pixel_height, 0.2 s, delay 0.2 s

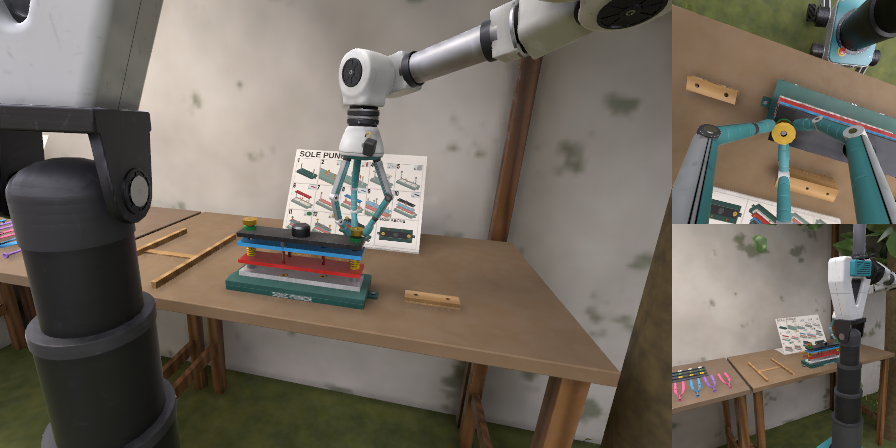R 49 205 649, 0 100 0, -91 0 41, 25, tips 0 -19 199, 16 9 199, -17 9 199. Base. Camera 351, 1 29 96, 100 -4 0

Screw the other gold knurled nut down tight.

R355228146500503500501t500499500i501500500m498500500 B500500500
